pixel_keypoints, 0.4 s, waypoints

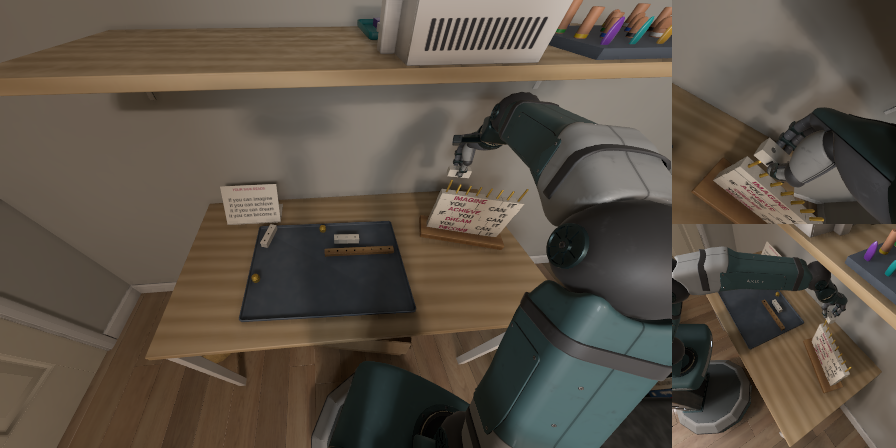R 369 -164 666, 6 66 75, 20 -75 63, 19, tips 15 30 124, 23 64 125, 7 64 126. Base. Head 26 49. Camera 1437, 0 -66 -75

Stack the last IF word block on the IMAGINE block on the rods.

R639367525623426530622420515t501510497i500494499m500495498 B500500500
